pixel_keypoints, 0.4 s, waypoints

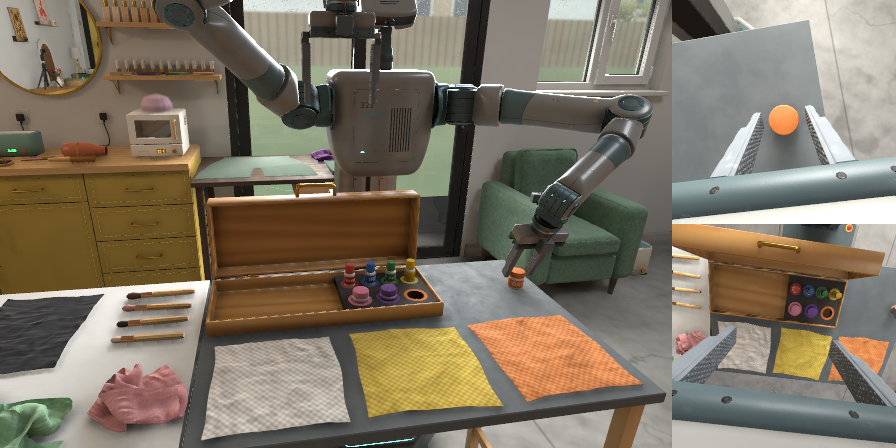R 9 -268 951, -1 93 36, 99 -5 15, 128. L 498 128 1221, -8 70 71, 99 -5 16, 58. Base. Camera 600, 1 -93 -36

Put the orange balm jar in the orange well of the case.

R504220500469311500537311500 L696527502692569502666572502 B500500500
